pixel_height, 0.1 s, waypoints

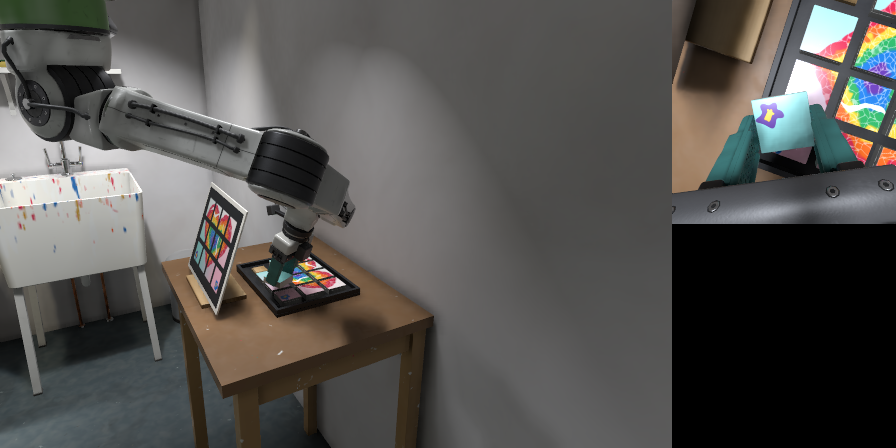R -129 453 951, -34 92 19, 52 1 85, 49. Base. Camera 525, 0 32 95, 100 -1 0

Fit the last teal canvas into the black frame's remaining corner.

R270264066498525496490 B500500500
